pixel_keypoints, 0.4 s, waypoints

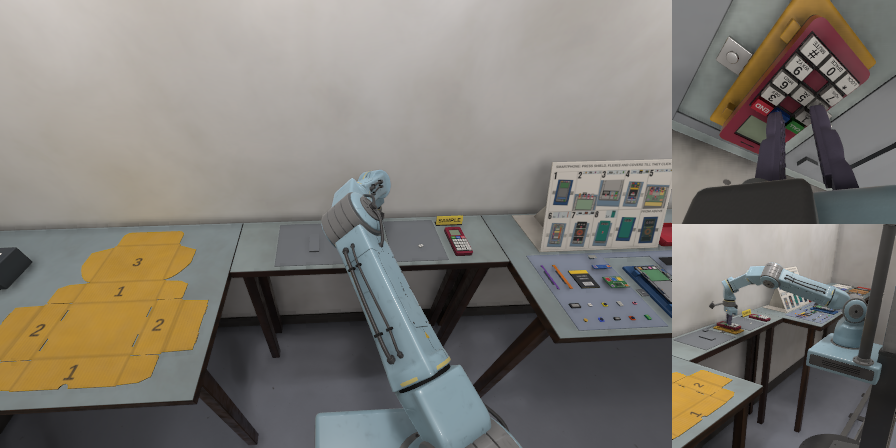R 110 27 983, -2 75 66, -56 53 -63, 21. Camera 1536, 0 -73 -68

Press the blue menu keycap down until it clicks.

R532463489531503487527509494
